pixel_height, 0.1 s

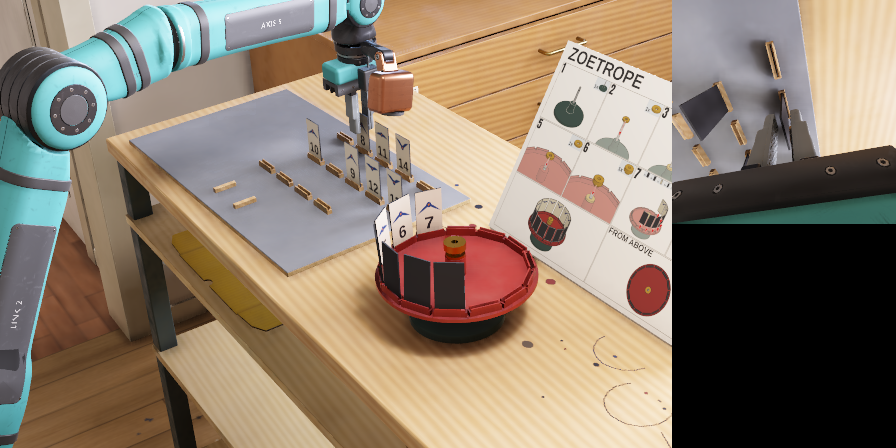R -22 822 1737, 0 100 0, 84 0 54, 16. Camera 888, -4 51 86, 100 8 0

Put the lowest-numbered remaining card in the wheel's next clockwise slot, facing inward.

R361122066500501500484
